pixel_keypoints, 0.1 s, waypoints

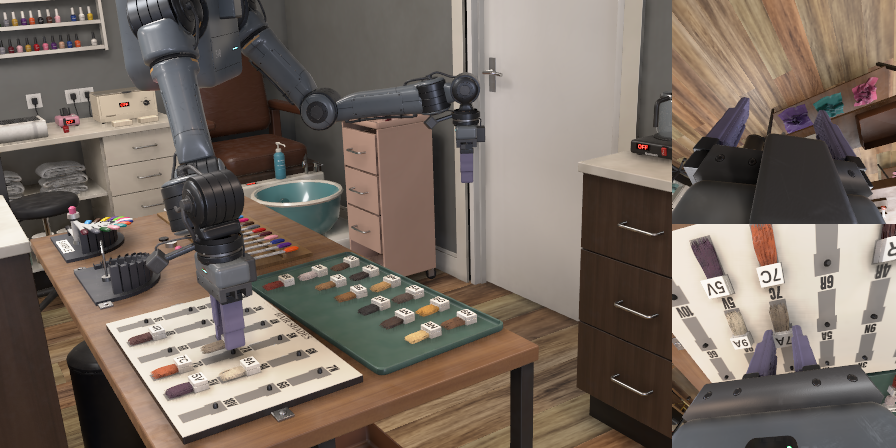R -154 163 1090, 7 95 30, -49 -23 84, 25. L 325 -128 1857, 7 95 30, -14 31 -94, 94. Base. Camera 511, -7 -95 -30

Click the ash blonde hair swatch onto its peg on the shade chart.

R386558503397676512393669493 L628351500 B500500500
